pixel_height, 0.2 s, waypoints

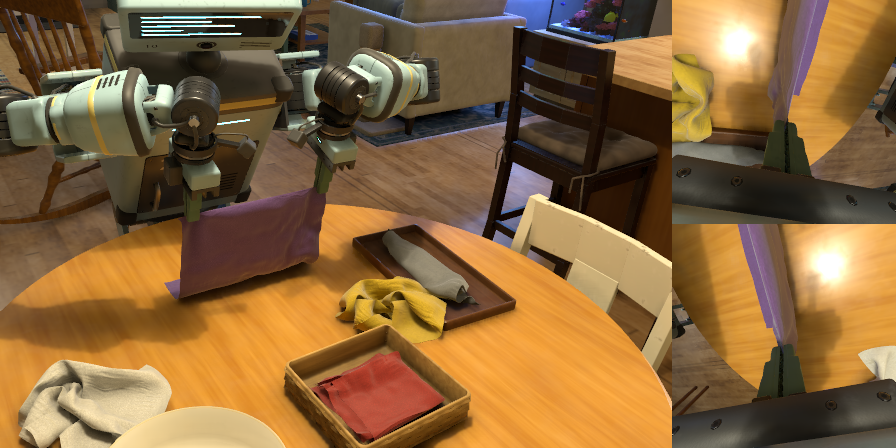R -220 518 1004, -12 97 22, 49 25 -83, 2. L -2 517 1135, -13 97 22, -49 -26 83, 2. Base. Camera 717, 2 47 88, 100 -5 0

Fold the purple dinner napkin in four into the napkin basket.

R196226182497500498501 L326197183496500498501 B500500500
